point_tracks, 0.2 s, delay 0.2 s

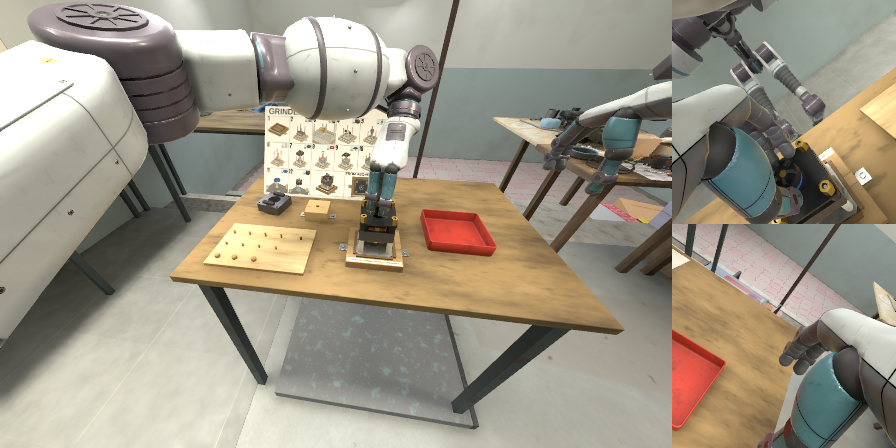R 489 -105 459, 0 79 61, 13 -60 79, 90, tips 22 3 153, 34 113 155, 9 113 154. L 97 -51 498, 0 79 61, 24 -59 77, 35, tips 22 -30 153, 34 -86 154, 9 -85 155. Base. Head 4 38. Camera 418, 0 -79 -61
0: (618.4, 107.0, 0.386)
1: (594.5, 184.4, 0.416)
2: (556.0, 161.6, 0.502)
3: (0.022, 0.003, 0.153)
4: (0.034, 0.113, 0.155)
5: (0.009, 0.113, 0.154)
10: (386.4, 146.1, 0.425)
11: (379.8, 194.0, 0.519)
12: (377.4, 206.8, 0.477)
13: (0.022, -0.030, 0.153)
14: (0.034, -0.086, 0.154)
15: (0.009, -0.085, 0.155)
base: (0.000, 0.000, 0.000)
head: (0.075, 0.661)

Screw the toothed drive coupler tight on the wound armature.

0: (618.5, 107.0, 0.386)
1: (594.7, 184.5, 0.415)
2: (556.0, 161.6, 0.502)
4: (0.034, 0.114, 0.155)
10: (386.5, 146.1, 0.425)
11: (379.7, 194.9, 0.516)
12: (377.7, 205.8, 0.480)
13: (0.021, -0.031, 0.153)
14: (0.034, -0.080, 0.154)
15: (0.009, -0.080, 0.155)
